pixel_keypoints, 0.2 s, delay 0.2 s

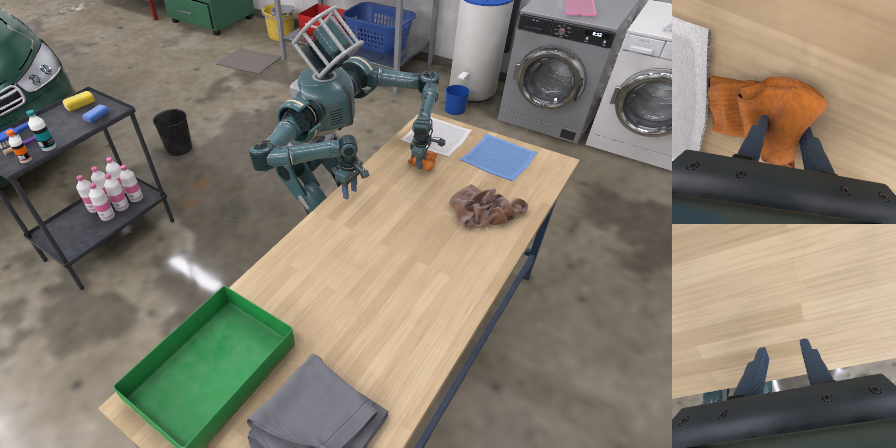R 52 -120 1857, 5 72 69, -59 58 -56, 42. L 373 -270 2167, 13 58 80, -47 75 -47, 40. Base. Camera 1350, -4 -72 -69

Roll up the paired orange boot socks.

R512413500 L585375504582411503586401501 B500500500
